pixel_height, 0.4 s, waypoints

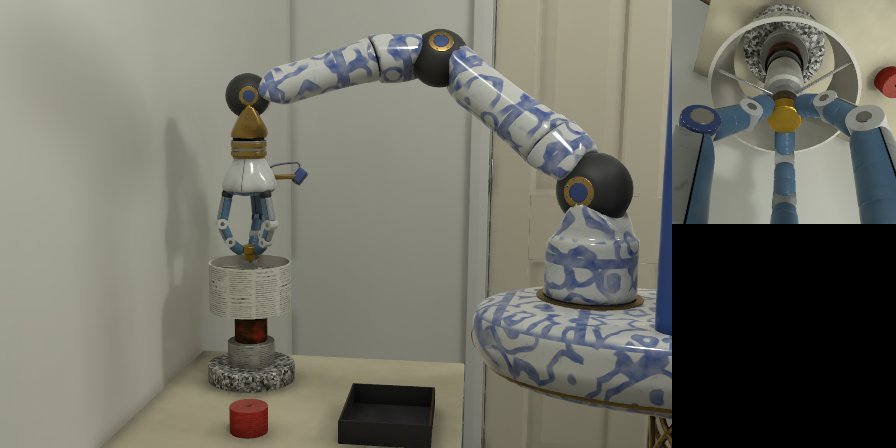R -145 254 1435, 0 100 0, -18 0 -98, 21, tips 0 -17 146, 16 9 146, -16 10 146. Base. Camera 489, 0 15 99, 100 0 0

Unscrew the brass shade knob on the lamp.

R249245234500388500486t500520489i478488487m522485486 B500500500
